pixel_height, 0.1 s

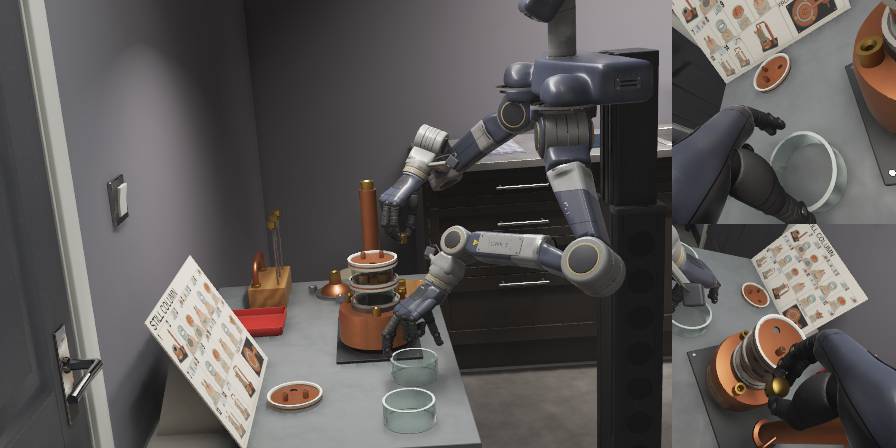R 116 512 1887, -3 100 -2, -80 -4 -60, 16, tips 15 31 124, 23 63 125, 6 61 125, -10 43 55, -22 42 50. L 111 689 1637, 0 100 0, 95 0 32, 96, tips 15 12 123, 24 -105 125, 7 -106 125, -10 -40 66, -21 -39 60. Base. Camera 753, -2 24 97, 100 8 0

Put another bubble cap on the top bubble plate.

R388234251500512501485t502516495i499492498m500493498r500500500l501499501 L413345064500500500499t500500500i500499500m500501500r500500500l500500500 B500500500
